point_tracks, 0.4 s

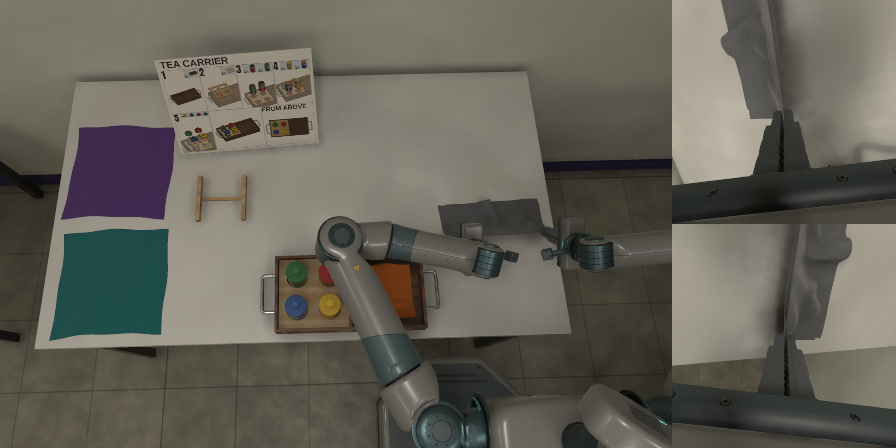R 586 22 1422, -3 -18 98, -5 -98 -18, 2. L 336 36 1418, -2 -18 98, 5 98 18, 2. Base. Camera 1417, 0 -32 -95
0: (565.8, 240.0, 1.304)
1: (545.4, 234.7, 1.424)
2: (545.6, 226.9, 1.420)
10: (468.1, 245.7, 1.300)
11: (456.1, 239.8, 1.420)
12: (456.0, 232.0, 1.416)
base: (0.000, 0.000, 0.000)

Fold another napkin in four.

0: (563.1, 258.6, 1.326)
1: (543.3, 246.4, 1.444)
2: (543.9, 239.1, 1.437)
10: (467.3, 264.4, 1.322)
11: (455.2, 251.3, 1.439)
12: (455.4, 244.6, 1.433)
base: (0.000, 0.000, -0.001)
